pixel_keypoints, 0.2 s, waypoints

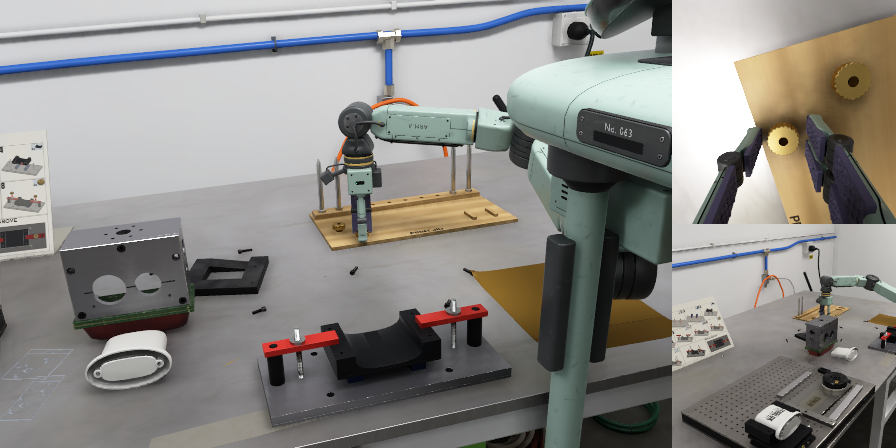R 59 12 1352, 6 94 35, 2 -35 94, 42. Base. Camera 516, -6 -94 -35

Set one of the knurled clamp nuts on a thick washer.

R522429500525511508525501492 B500500500
